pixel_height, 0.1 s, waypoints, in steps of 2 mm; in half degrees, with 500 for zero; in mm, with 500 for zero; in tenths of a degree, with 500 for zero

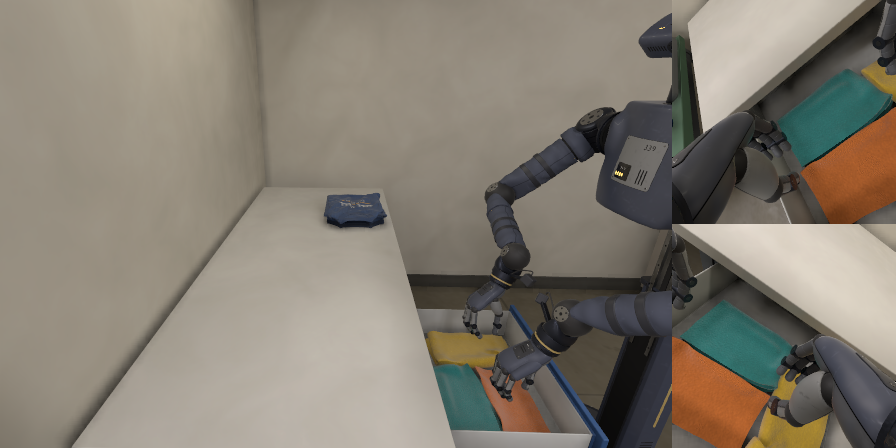R 415 662 843, 19 97 -17, -98 18 -5, 28, tips 15 25 124, 21 69 125, 4 68 125, -12 69 122, -28 71 109. L 409 663 654, 20 98 4, 98 -19 -10, 28, tips 15 -25 124, 21 -69 125, 4 -68 125, -12 -69 122, -27 -71 110. Base. Camera 1487, 0 38 93, 100 0 0

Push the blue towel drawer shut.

R487323418500500500501t500500500i500500500m500500500r499499501l500500500 L525379418500500500501t500501500i500500500m500500500r500500500l500500500 B500500500
